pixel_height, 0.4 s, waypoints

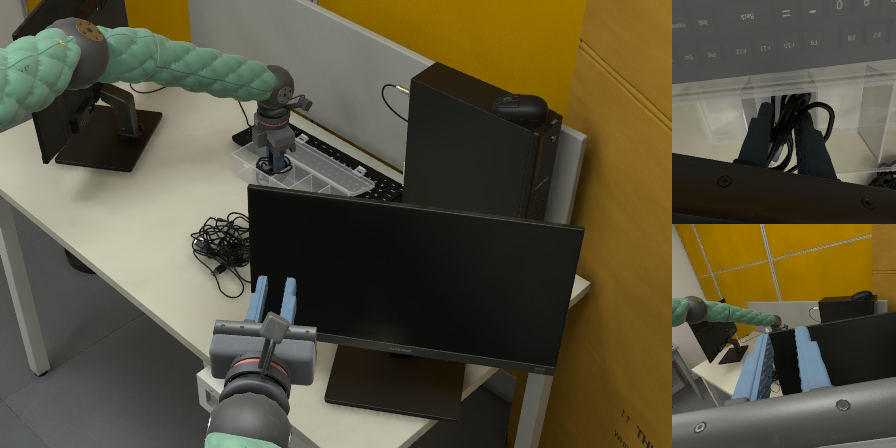R -59 818 864, 9 -4 100, 100 0 -9, 22. L -114 1332 1789, 0 100 0, 47 0 -89, 21. Camera 1373, 1 64 77, 100 -1 0

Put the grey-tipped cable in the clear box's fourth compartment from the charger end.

R275289555500500500500 L274164051500495500502
